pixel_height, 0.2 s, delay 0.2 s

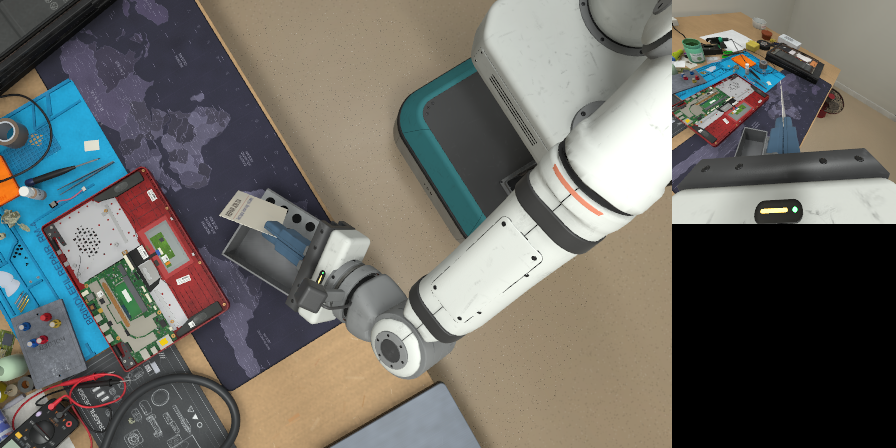R -75 667 34, -70 51 50, 38 -33 86, 0. Camera 933, 0 100 7, 100 0 0

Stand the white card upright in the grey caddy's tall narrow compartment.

R262276248472516501500
